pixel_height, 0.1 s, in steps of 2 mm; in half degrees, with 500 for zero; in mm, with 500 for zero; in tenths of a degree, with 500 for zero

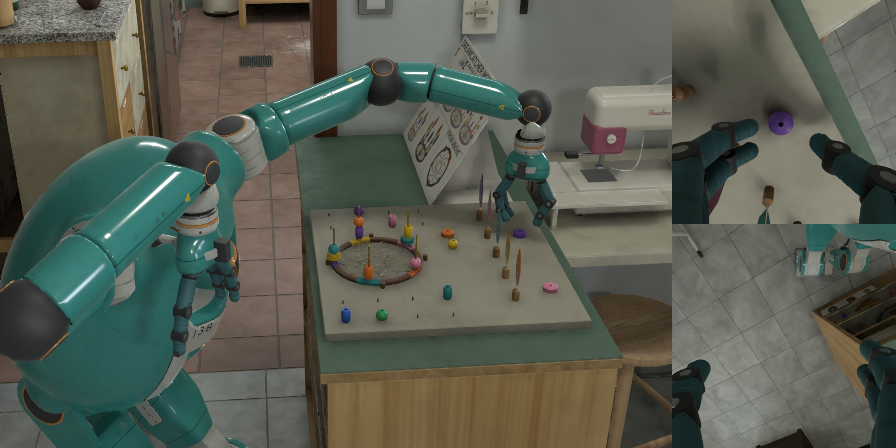R -192 771 1167, 0 100 0, 35 0 94, 126, tips 0 -75 146, 12 74 147, -12 74 147. L 378 929 1774, 0 100 -1, 87 -1 -49, 45, tips 0 31 146, 12 -30 147, -12 -30 146. Base. Camera 1826, 0 47 88, 100 1 0

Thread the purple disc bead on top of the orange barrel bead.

R204316527 L521217446500500500498t500497500i500502500m500502500
